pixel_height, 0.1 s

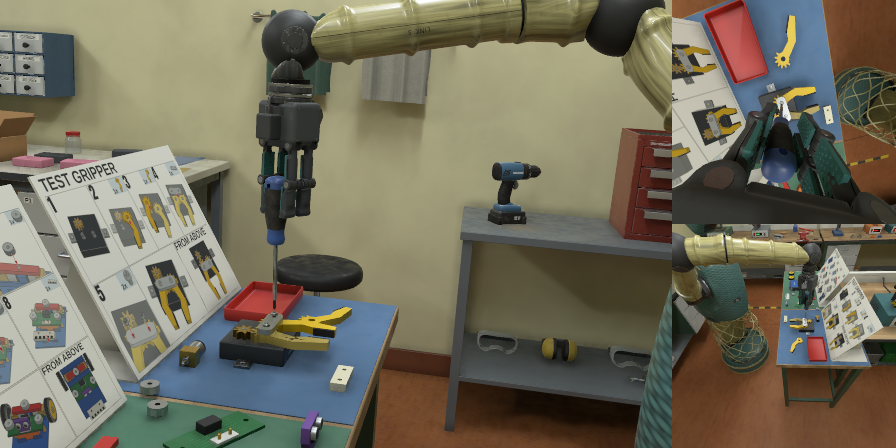R -63 202 1034, 0 100 -2, 71 -1 -71, 31. Base. Camera 428, 1 22 98, 100 -6 0

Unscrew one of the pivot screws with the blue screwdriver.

R286202225500521500469 B500500500
